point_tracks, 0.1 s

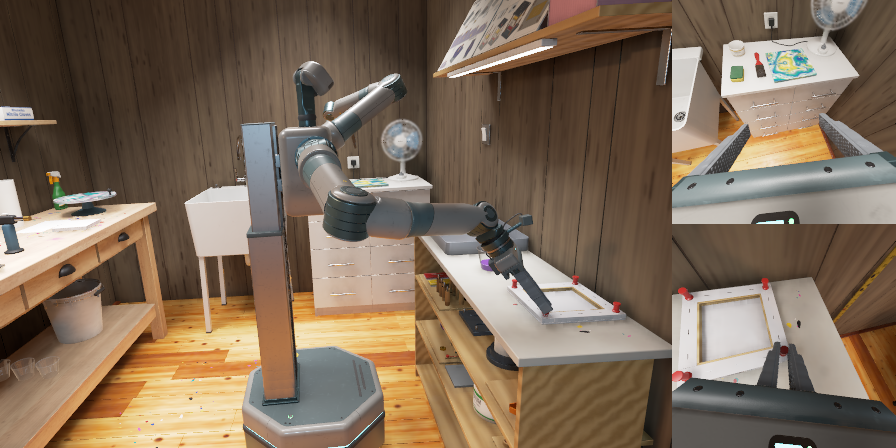R 497 193 992, 61 79 -1, -35 25 -90, 15. L 31 -399 2188, 21 52 83, 98 -17 -14, 128. Base. Camera 1303, -5 -97 -25
0: (512.9, 264.1, 0.994)
1: (543.1, 301.1, 1.007)
2: (544.6, 307.3, 0.976)
10: (336.1, 131.0, 2.088)
11: (354.7, 144.2, 2.177)
12: (327.1, 149.6, 2.198)
base: (0.000, 0.000, 0.000)

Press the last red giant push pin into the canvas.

0: (512.4, 270.4, 0.998)
1: (542.6, 308.6, 1.006)
2: (543.4, 312.3, 0.988)
10: (336.2, 131.0, 2.089)
11: (354.7, 144.3, 2.178)
12: (327.2, 149.7, 2.199)
